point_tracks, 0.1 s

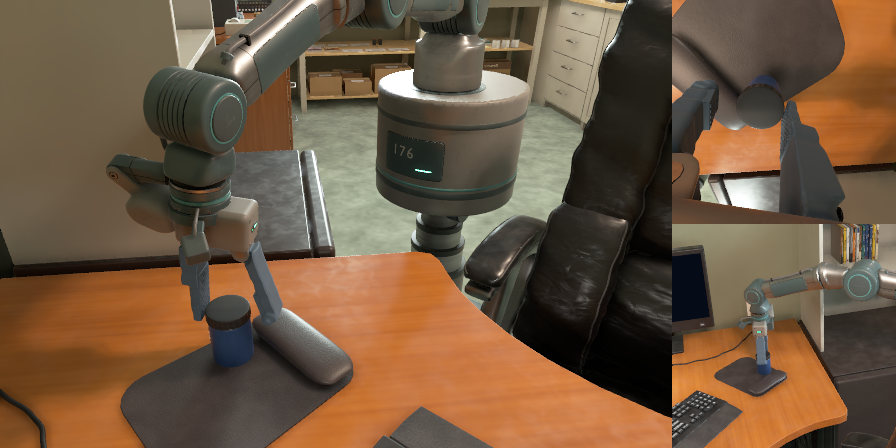R -160 101 630, -9 86 50, -98 -15 9, 74. Camera 468, -1 -88 -48
0: (201.1, 221.0, 0.570)
1: (242.1, 311.5, 0.625)
2: (168.8, 298.9, 0.634)

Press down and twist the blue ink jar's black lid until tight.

0: (195.1, 190.4, 0.553)
1: (237.7, 286.2, 0.609)
2: (162.5, 273.6, 0.617)
